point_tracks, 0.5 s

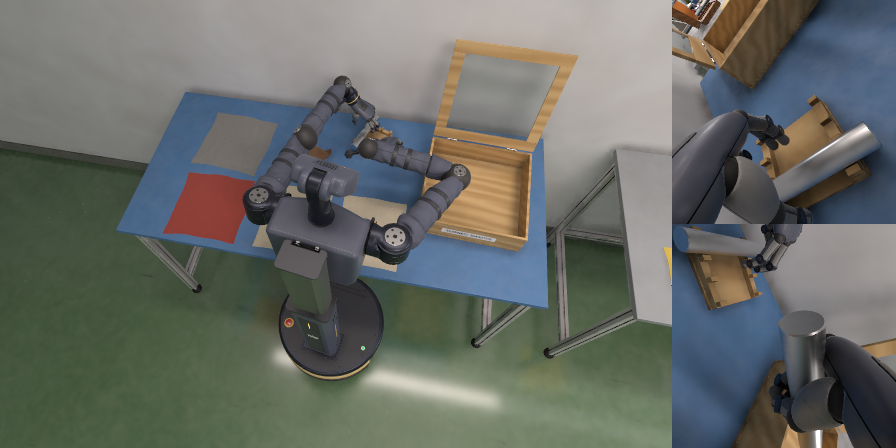R 222 -256 1631, 52 48 70, 19 -87 45, 0, tips 15 43 122, 22 50 124, 5 49 122, -12 61 120, -27 62 108. L 125 -424 1824, 8 39 92, -87 -42 26, 74, tips 15 -1 124, 24 -89 125, 6 -92 125, -10 -40 66, -21 -39 60. Base. Camera 2341, -4 -47 -88
0: (378.1, 138.1, 1.546)
1: (391.7, 159.3, 1.626)
2: (392.3, 155.2, 1.636)
3: (0.015, 0.043, 0.122)
4: (0.022, 0.050, 0.124)
5: (0.005, 0.049, 0.122)
6: (-0.012, 0.061, 0.120)
7: (-0.027, 0.062, 0.108)
10: (363.0, 108.0, 1.715)
11: (354.1, 121.8, 1.837)
12: (373.2, 129.7, 1.812)
13: (0.015, -0.001, 0.124)
14: (0.024, -0.089, 0.125)
15: (0.006, -0.092, 0.125)
16: (-0.010, -0.040, 0.066)
17: (-0.021, -0.039, 0.060)
base: (0.000, 0.000, 0.000)

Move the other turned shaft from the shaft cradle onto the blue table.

0: (378.0, 138.0, 1.545)
1: (391.6, 159.2, 1.625)
2: (392.2, 155.1, 1.634)
3: (0.020, 0.068, 0.110)
4: (0.019, 0.035, 0.116)
5: (0.005, 0.046, 0.120)
6: (-0.012, 0.055, 0.117)
7: (-0.024, 0.057, 0.107)
10: (362.8, 108.8, 1.718)
11: (355.7, 123.2, 1.838)
12: (371.3, 129.7, 1.818)
13: (0.015, -0.009, 0.124)
14: (0.024, -0.084, 0.125)
15: (0.006, -0.085, 0.125)
16: (-0.010, -0.040, 0.065)
